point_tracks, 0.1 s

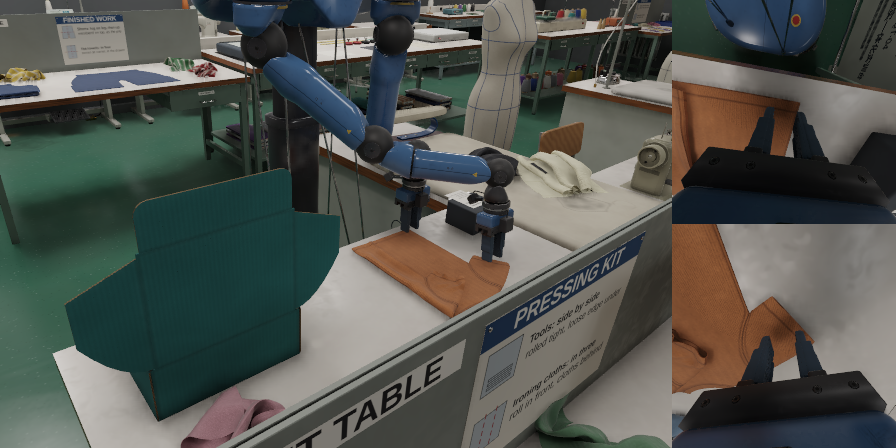R 416 81 1364, 4 93 37, 80 -25 55, 33. L 218 5 1512, -2 89 45, 80 -26 55, 29. Base. Camera 724, 3 -89 -46
0: (494.5, 211.0, 1.320)
1: (484.9, 256.1, 1.350)
2: (497.4, 250.4, 1.379)
10: (412.5, 187.0, 1.458)
11: (414.8, 222.4, 1.525)
12: (402.9, 226.7, 1.499)
base: (0.000, 0.000, 0.000)

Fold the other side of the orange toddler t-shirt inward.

0: (494.3, 211.2, 1.320)
1: (485.3, 256.1, 1.351)
2: (497.0, 250.7, 1.378)
10: (412.2, 187.1, 1.459)
11: (414.5, 222.5, 1.526)
12: (402.7, 226.8, 1.499)
